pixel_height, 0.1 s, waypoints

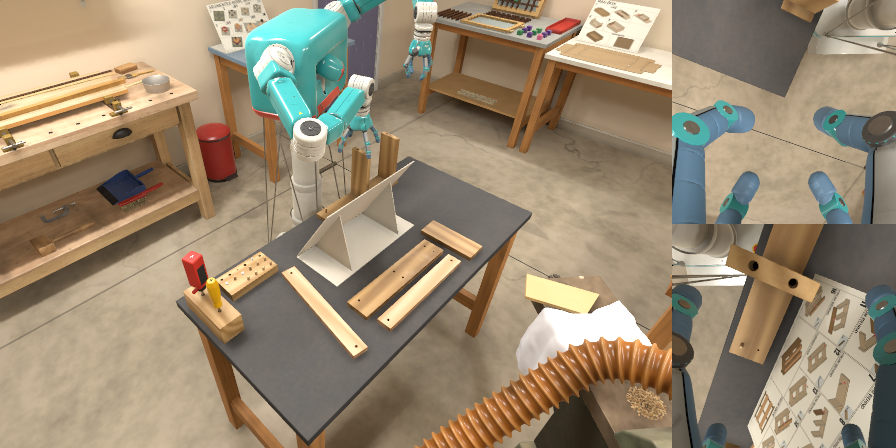R 86 748 1305, 2 100 7, 40 6 -91, 126, tips 0 -73 123, 73 0 123, 0 73 123, -73 0 123. L 311 607 1597, -1 100 0, -92 -1 -40, 56, tips 0 35 123, 34 0 123, 0 -34 123, -34 0 123. Base. Camera 1033, 0 65 76, 100 -1 0

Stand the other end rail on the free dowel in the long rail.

R358143286500501500500t500500500i500500500m500499500r500500500 L416073425500500500499t500500500i500500500m500500500r500500500 B499495570
